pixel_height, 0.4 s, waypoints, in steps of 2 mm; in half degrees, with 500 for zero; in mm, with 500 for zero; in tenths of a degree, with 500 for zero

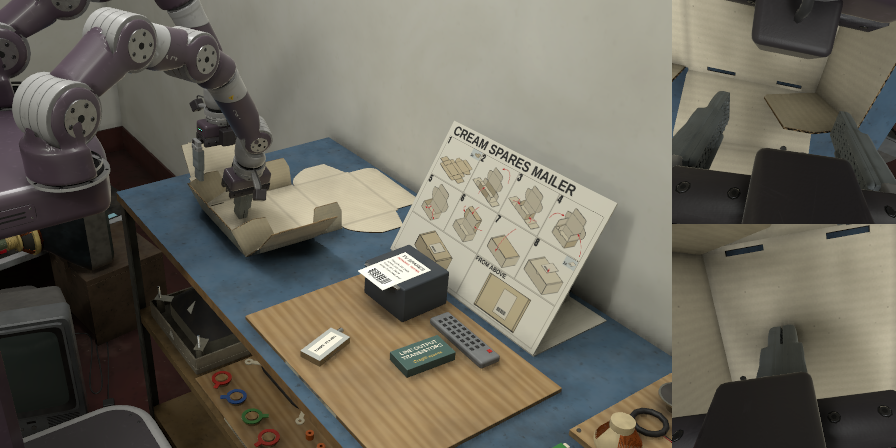R -207 894 1597, -20 95 24, 84 4 54, 0. L -257 823 1659, -6 100 -2, -83 -6 -55, 94. Base. Camera 1673, 0 50 86, 100 -1 0

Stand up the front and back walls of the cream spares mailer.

R239213385499500501505 L231172417503500494500 B500500500
